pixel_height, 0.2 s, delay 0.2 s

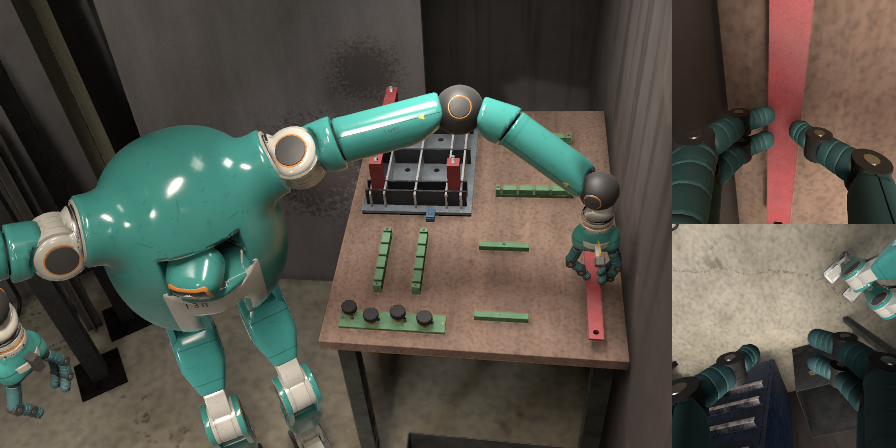R -636 1008 696, 0 100 0, 43 0 90, 39, tips 0 -29 146, 12 27 147, -12 27 147. L 359 1222 1032, 4 100 -1, -98 4 19, 11, tips 0 13 144, 12 -15 146, -12 -16 146. Base. Camera 1267, -10 69 71, 99 14 0

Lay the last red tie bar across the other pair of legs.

R047395258500500500501t500500500i500500500m500500500 L580265088500511500489t500473483i500523488m500523489 B500500500
